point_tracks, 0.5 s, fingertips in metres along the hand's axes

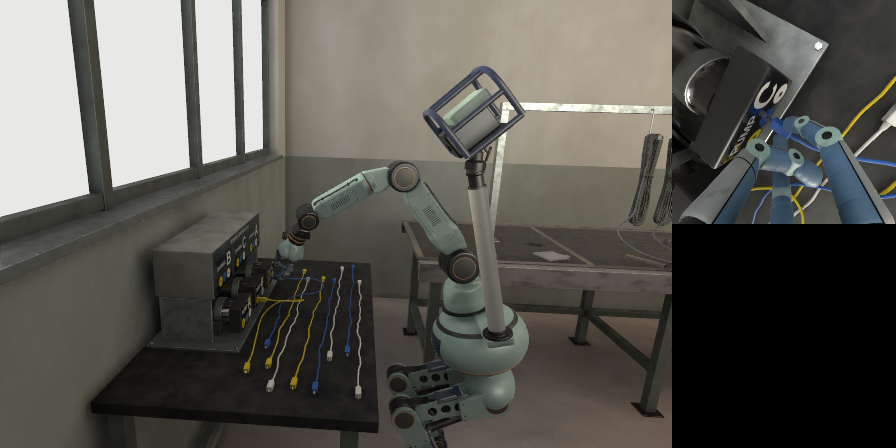R -205 184 1502, -43 83 36, 90 43 8, 19, tips 0 29 103, 12 1 148, -12 2 148. Base. Camera 599, 3 -97 -24
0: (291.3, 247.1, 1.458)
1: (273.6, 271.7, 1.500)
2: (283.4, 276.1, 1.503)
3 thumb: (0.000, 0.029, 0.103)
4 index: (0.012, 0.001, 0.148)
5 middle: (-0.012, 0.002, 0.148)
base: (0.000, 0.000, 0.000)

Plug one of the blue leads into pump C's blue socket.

0: (287.7, 246.3, 1.458)
1: (272.1, 271.8, 1.501)
2: (278.3, 274.6, 1.503)
4 index: (-0.006, 0.000, 0.140)
5 middle: (0.006, 0.000, 0.140)
